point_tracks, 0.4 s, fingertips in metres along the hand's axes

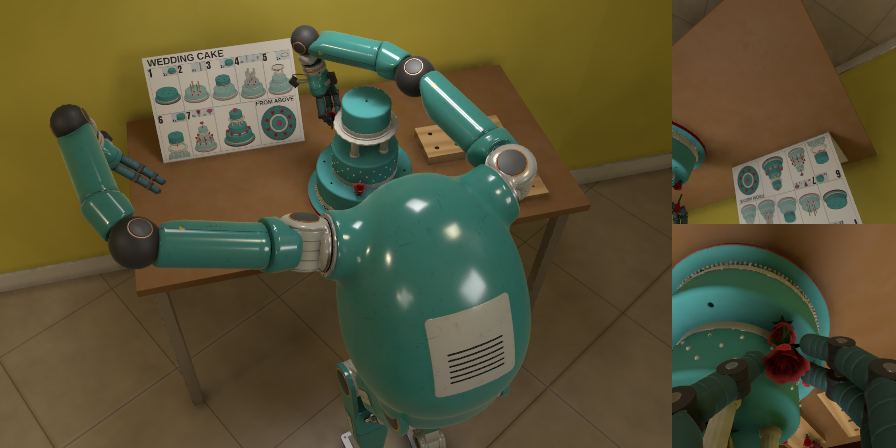R -13 -293 1825, 27 68 68, 22 -73 65, 23, tips 0 -21 145, 12 19 147, -12 19 146. L -481 -108 1519, 13 37 92, -93 -28 25, 126, tips 0 102 126, 12 -101 129, -12 -102 128. Base. Camera 2104, 0 -65 -76
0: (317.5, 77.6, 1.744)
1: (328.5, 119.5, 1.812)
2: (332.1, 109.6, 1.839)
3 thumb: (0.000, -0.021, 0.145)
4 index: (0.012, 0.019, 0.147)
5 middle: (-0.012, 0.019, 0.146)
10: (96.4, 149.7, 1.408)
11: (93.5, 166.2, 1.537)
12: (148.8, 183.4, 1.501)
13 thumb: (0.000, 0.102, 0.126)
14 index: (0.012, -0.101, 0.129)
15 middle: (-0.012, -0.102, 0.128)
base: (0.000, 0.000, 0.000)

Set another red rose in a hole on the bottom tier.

0: (308.9, 104.0, 1.713)
1: (322.4, 142.0, 1.790)
2: (322.5, 135.0, 1.809)
3 thumb: (0.000, -0.014, 0.143)
4 index: (0.012, 0.013, 0.145)
5 middle: (-0.012, 0.015, 0.145)
10: (96.5, 149.7, 1.408)
11: (93.7, 166.2, 1.537)
12: (149.0, 183.4, 1.501)
13 thumb: (0.000, 0.102, 0.125)
14 index: (0.012, -0.103, 0.129)
15 middle: (-0.012, -0.102, 0.129)
